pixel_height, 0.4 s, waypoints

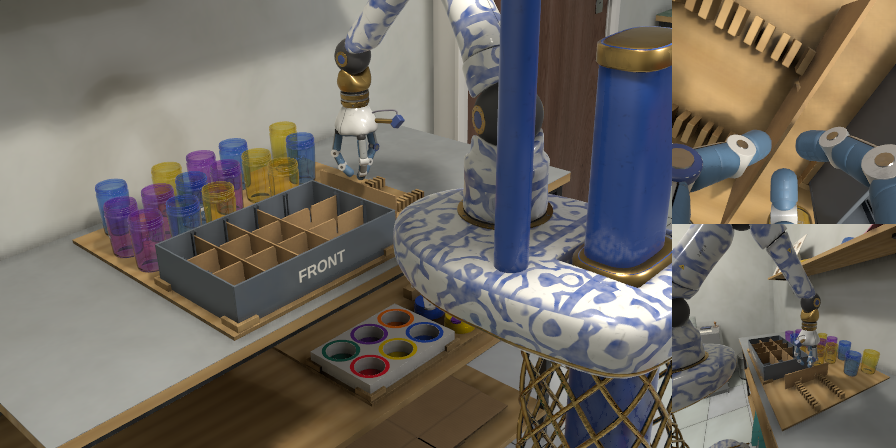R 10 694 1710, 0 100 0, -72 0 -69, 20, tips 0 -18 147, 15 9 146, -16 9 146. Base. Camera 803, -2 43 90, 100 5 0

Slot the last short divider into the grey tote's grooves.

R357178090500500500501t500499500i501500500m499500500 B500500500
